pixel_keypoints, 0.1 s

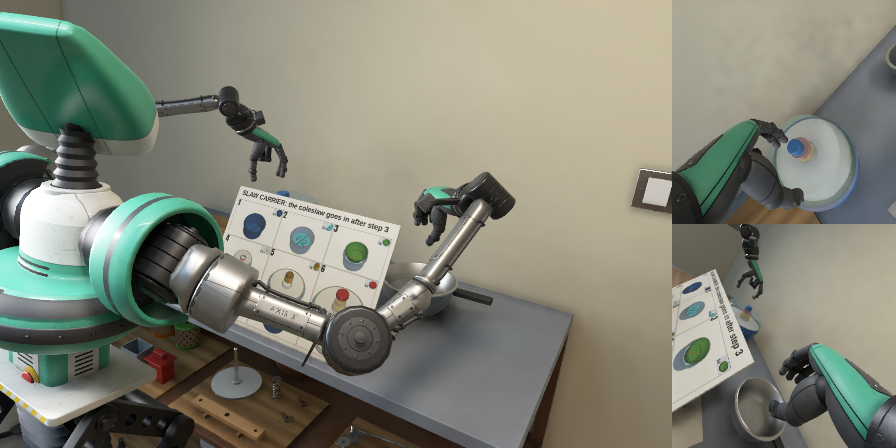R 182 12 1046, -17 68 71, -25 -73 64, 39, tips 15 20 125, 21 74 125, 4 74 125, -13 75 121, -27 77 109. L -183 -133 1372, -5 93 35, -73 21 -65, 70, tips 15 -4 124, 24 -89 125, 6 -89 125, -10 -39 64, -22 -39 59. Base. Camera 617, 5 -94 -35

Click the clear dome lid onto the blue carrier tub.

R606443500593525498582491502t500500500i500500500m500500500r500500500l500500499 L416356475403427476429421474t500500500i500500500m500501500r500500502l500500501 B500500500
